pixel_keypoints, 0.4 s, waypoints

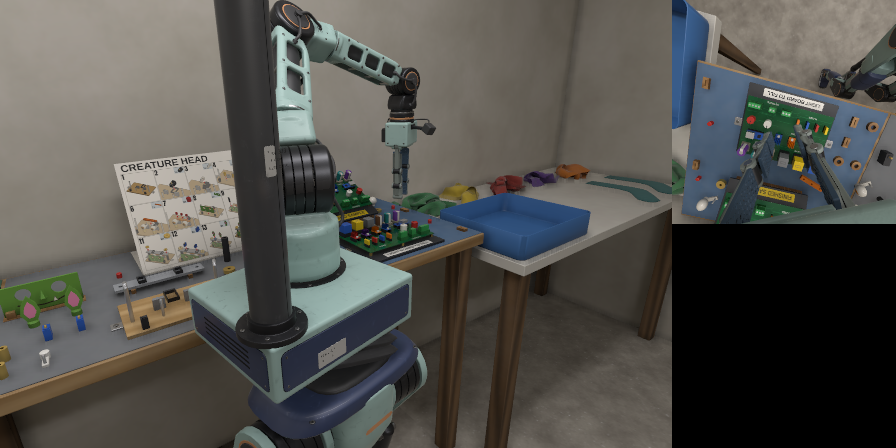R 178 -97 1128, 4 94 33, -44 32 -84, 36. Base. Camera 448, -3 -94 -33

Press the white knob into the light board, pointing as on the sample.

R563384499565445498559453498 B500500500
